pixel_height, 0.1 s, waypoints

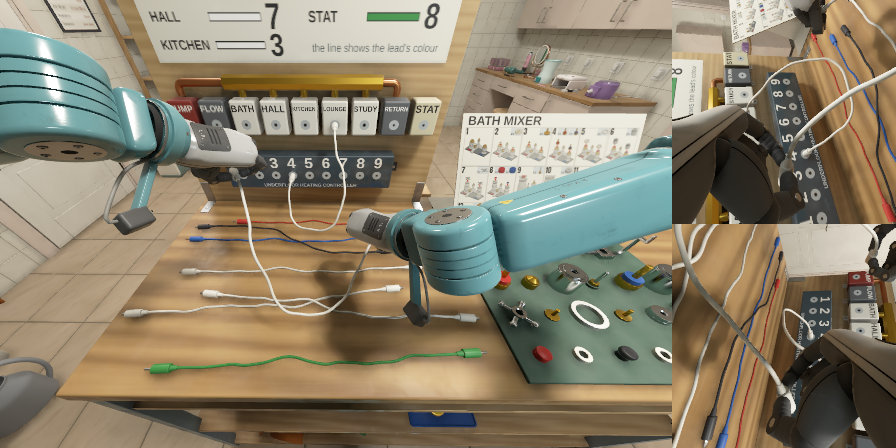R 76 303 313, 29 73 62, -86 -9 51, 2, tips 16 35 106, 19 58 109, 6 45 63. L -173 192 345, -31 73 61, -87 4 -49, 2, tips 18 -34 107, 19 -58 109, 6 -45 62. Base. Head 0 41. Camera 415, 0 66 75, 100 0 0

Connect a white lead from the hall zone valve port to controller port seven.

R360229116500480501499t505520487i504479484m500500500 L243160240500520498498t502478486i503520486m500500500 B501500500 E503499
